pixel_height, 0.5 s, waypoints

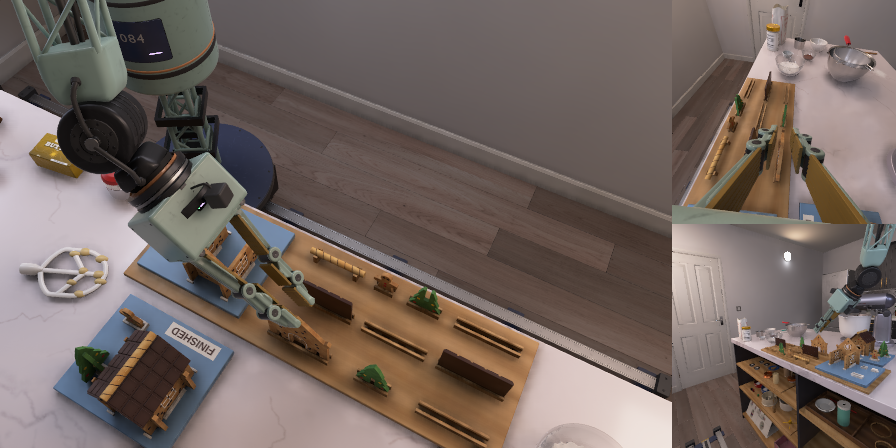R -69 729 341, 61 72 -34, -48 0 -88, 26. Base. Camera 892, 0 84 55, 100 0 0

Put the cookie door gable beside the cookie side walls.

R292318113500500501500 B500500500
